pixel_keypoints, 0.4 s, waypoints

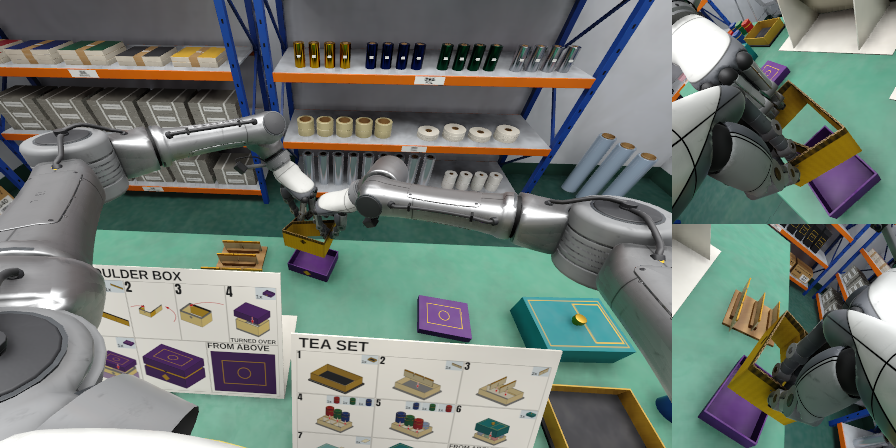R -18 24 728, -6 65 76, -95 -27 16, 0, tips 17 42 134, 25 55 135, 7 55 135, -11 46 60. L -98 -22 768, 0 69 72, -85 -38 37, 0, tips 17 -43 134, 26 -56 136, 6 -56 136, -11 -46 60. Base. Head 19 46. Camera 709, 0 -69 -72

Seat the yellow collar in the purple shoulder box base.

R496500557497536563490534561t495519492i498491497m499494497r500500501 L462467536463505544469509547t497480492i498509496m500509496r500500500 B500500500 E500500
